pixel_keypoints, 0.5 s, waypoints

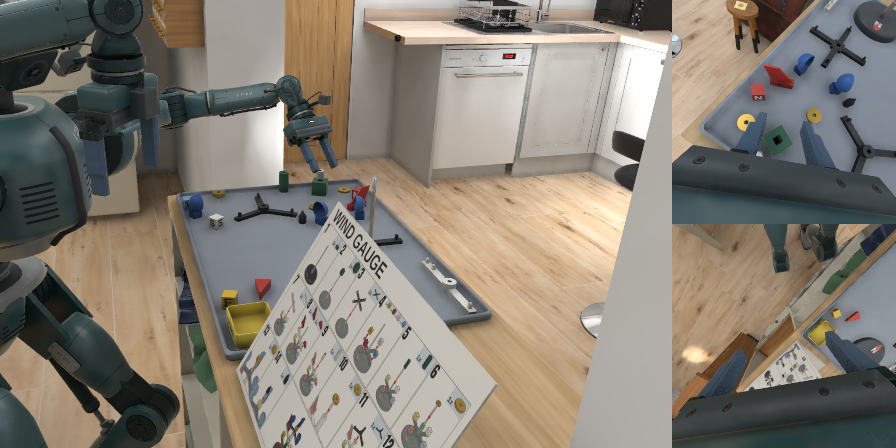R -277 -71 877, -4 91 41, 28 -39 88, 110. L -30 -144 1608, 41 90 -14, -75 24 -62, 48. Base. Camera 1450, 4 -91 -41

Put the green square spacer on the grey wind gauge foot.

L483344515471411514498411493 B500500500
